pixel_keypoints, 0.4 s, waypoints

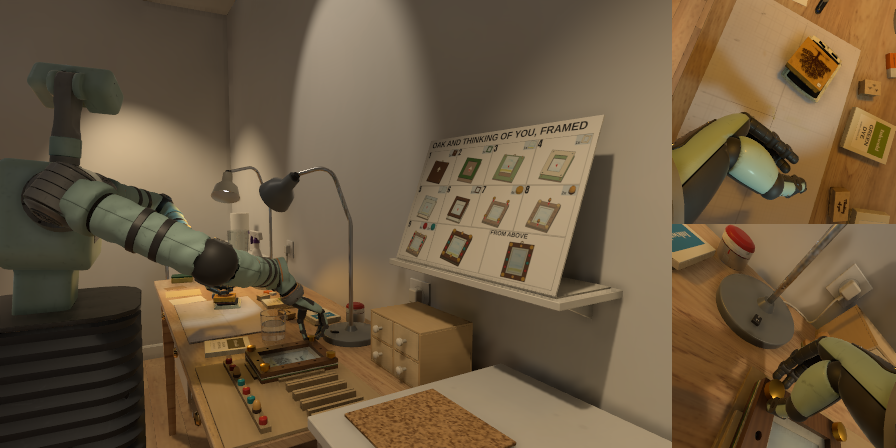R -65 298 1132, 0 100 9, 97 -2 24, 19, tips 7 21 104, 18 53 105, 2 53 105. L -354 212 1411, 88 39 27, 46 -83 -31, 13, tips 10 -16 105, 17 -43 105, 3 -42 105. Base. Camera 445, -1 -100 -9

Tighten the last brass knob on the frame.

R475590499467658489482652509t504496500i500507500m500506500 L360574500395589501392597499t500500500i500501500m500501500 B500500500
